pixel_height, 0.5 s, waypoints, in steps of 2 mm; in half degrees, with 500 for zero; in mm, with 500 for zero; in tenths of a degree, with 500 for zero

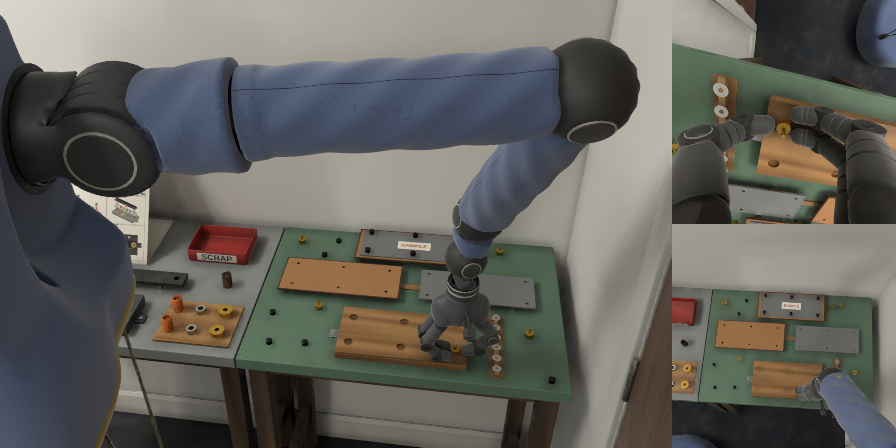R 214 1065 1050, 1 100 8, -100 1 0, 18, tips 0 -22 159, 15 16 159, -15 20 161. Base. Camera 1909, -2 57 82, 100 3 0

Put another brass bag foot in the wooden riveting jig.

R458342436500500500503t500499500i500504501m500501499
